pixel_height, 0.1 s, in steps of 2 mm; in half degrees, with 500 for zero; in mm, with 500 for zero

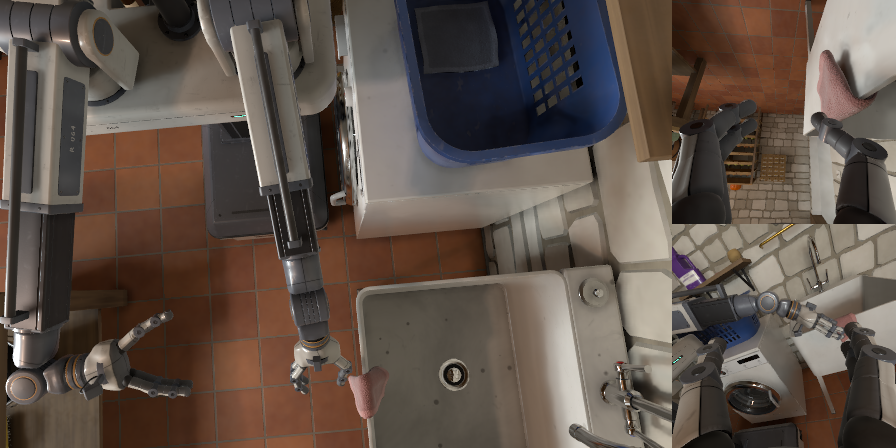R -307 804 -123, 98 7 18, 14 38 -91, 126, tips 0 -75 146, 12 74 147, -12 74 147. L -44 973 -208, 7 71 -70, 100 0 10, 60, tips 0 39 146, 12 -38 147, -12 -38 147. Camera 1866, -1 99 14, 100 1 0

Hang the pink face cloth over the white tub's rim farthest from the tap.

R173352531500500500500 L314371462500500500501t500501500i500500500m500500500
